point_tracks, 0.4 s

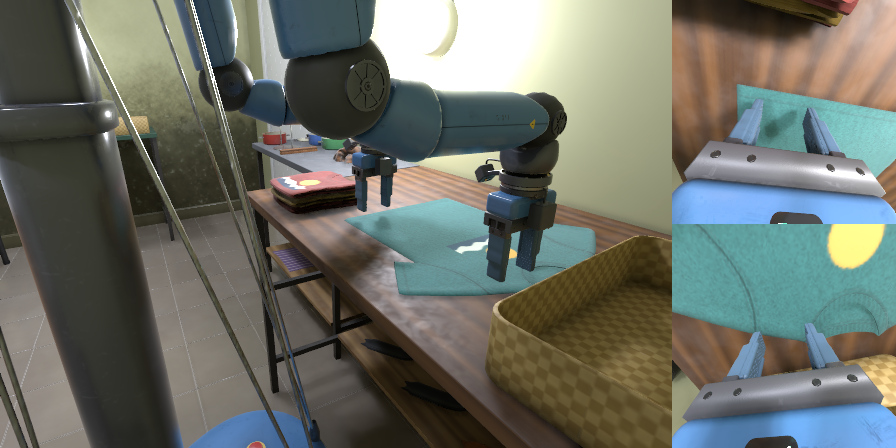R 277 67 611, 3 93 36, 88 -19 44, 57. L 91 -50 931, 2 93 36, 88 -19 44, 57. Base. Camera 324, -2 -93 -35
0: (521.5, 192.2, 0.568)
1: (493.2, 271.4, 0.594)
2: (526.6, 259.8, 0.627)
10: (373.6, 152.4, 0.888)
11: (386.1, 199.6, 0.948)
12: (359.3, 204.9, 0.914)
base: (0.000, 0.000, 0.000)

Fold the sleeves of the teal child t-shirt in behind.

0: (521.3, 193.0, 0.568)
1: (493.1, 272.1, 0.594)
2: (526.5, 260.4, 0.628)
10: (373.5, 153.2, 0.889)
11: (386.1, 200.3, 0.948)
12: (359.3, 205.7, 0.914)
